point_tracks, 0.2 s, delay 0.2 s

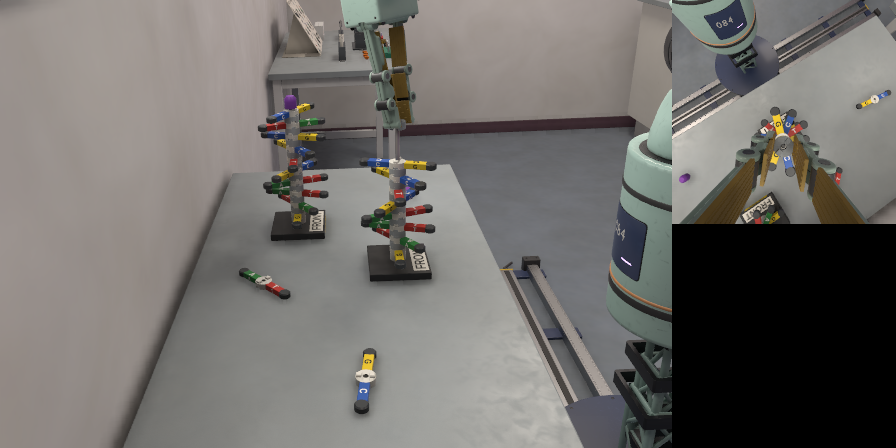R 113 -204 1229, 19 94 29, -65 34 -68, 29. Camera 645, -4 -91 -41
0: (385.7, 45.2, 1.195)
1: (404.1, 108.8, 1.246)
2: (388.6, 114.7, 1.212)

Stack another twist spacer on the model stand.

0: (385.9, 71.6, 1.214)
1: (402.7, 133.8, 1.262)
2: (390.1, 139.1, 1.235)
